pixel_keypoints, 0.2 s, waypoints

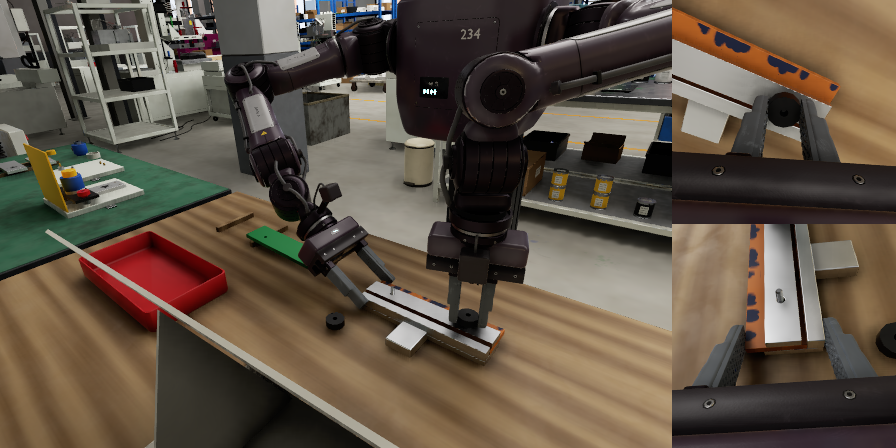R 59 102 634, 66 70 -27, -65 36 -66, 63. L 176 119 529, 5 90 44, 93 12 -35, 25. Base. Camera 1240, -5 -90 -43

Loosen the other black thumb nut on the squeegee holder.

R487514501548579493523609509 L639513502642634509617630495
